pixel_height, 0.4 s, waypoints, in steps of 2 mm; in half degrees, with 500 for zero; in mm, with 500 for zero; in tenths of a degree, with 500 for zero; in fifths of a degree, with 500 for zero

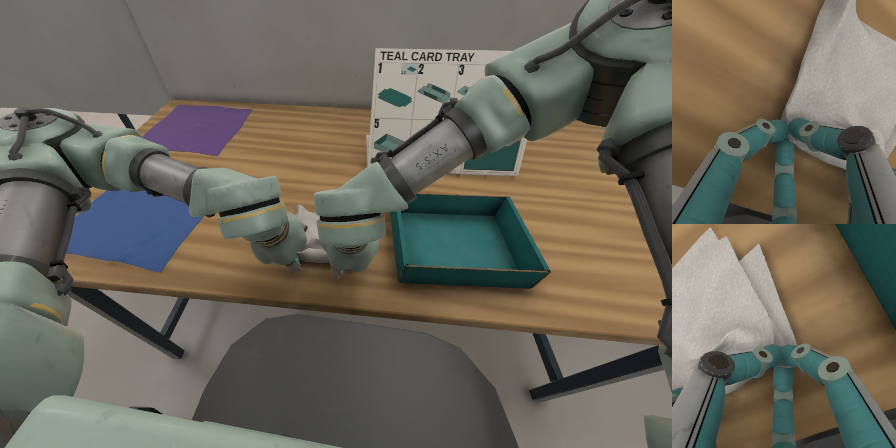R 28 449 303, 5 93 37, 42 31 -85, 1, tips 0 -9 145, 3 0 146, -11 6 145. L -92 449 315, 5 93 37, 58 -33 75, 3, tips 0 13 146, 4 -1 147, -9 -5 146. Base. Head 9 49. Camera 1278, 0 75 66, 100 0 0

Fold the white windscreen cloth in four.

R350256414500500500499t500506495i487495489m513494491 L291251414500500500498t500491494i486506488m514507490 B500500500 E501500
